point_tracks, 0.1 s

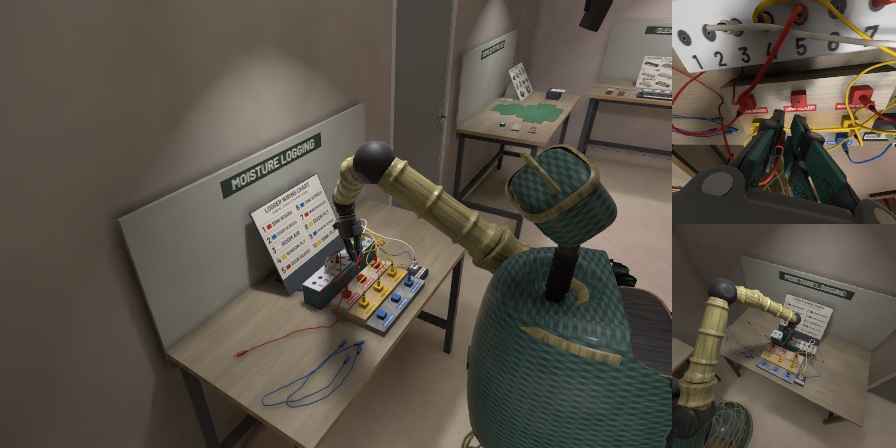R 78 126 1681, 21 95 21, 86 -29 43, 11. Base. Camera 1166, -5 -85 -52
0: (348.7, 226.0, 1.656)
1: (351.7, 256.6, 1.675)
2: (358.5, 254.1, 1.688)
base: (0.000, 0.000, 0.000)

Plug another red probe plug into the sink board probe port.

0: (353.2, 229.5, 1.679)
1: (356.8, 259.5, 1.697)
2: (361.3, 258.1, 1.704)
